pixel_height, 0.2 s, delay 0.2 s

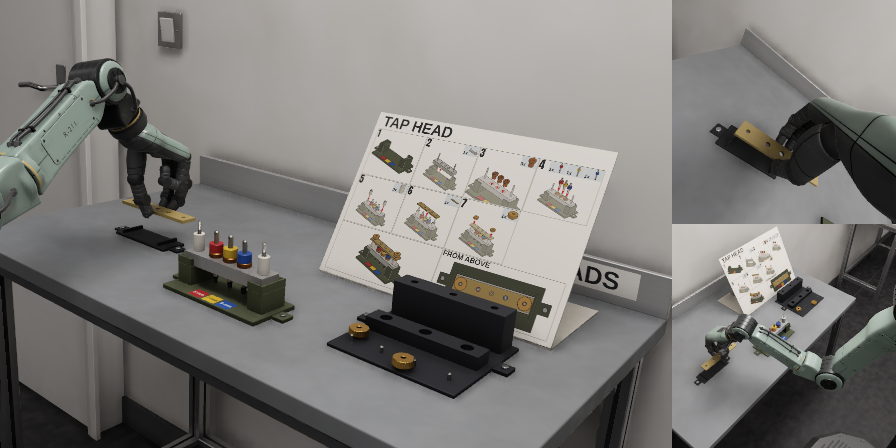R -299 376 1283, 1 100 2, 62 -2 78, 24, tips 20 35 148, 30 78 150, 9 78 149, -13 50 69. Camera 453, 2 29 96, 100 -6 0

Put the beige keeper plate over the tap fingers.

R176188127499500501486t502527491i498486496m499487495r500502499
